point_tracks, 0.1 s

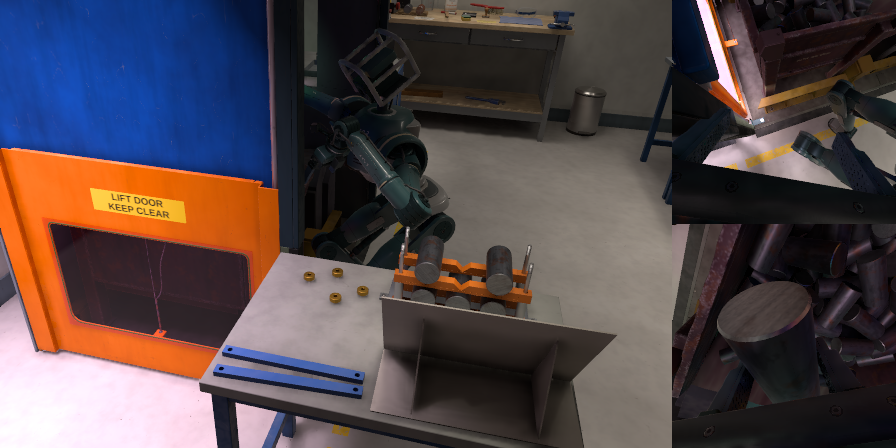R -360 -229 2215, -11 73 68, -86 27 -43, 61. L -52 -158 1726, -40 55 73, 70 -34 63, 110. Base. Camera 1621, 3 -87 -49
0: (245.1, 141.0, 2.133)
1: (254.5, 163.6, 2.232)
2: (235.6, 168.1, 2.197)
10: (333.5, 147.4, 1.639)
11: (332.9, 166.9, 1.768)
12: (303.0, 178.5, 1.685)
base: (0.000, 0.000, 0.000)

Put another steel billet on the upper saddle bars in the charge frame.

0: (248.3, 131.5, 2.101)
1: (254.0, 154.6, 2.200)
2: (238.5, 159.3, 2.161)
10: (334.2, 147.4, 1.638)
11: (333.4, 166.9, 1.767)
12: (303.6, 178.3, 1.685)
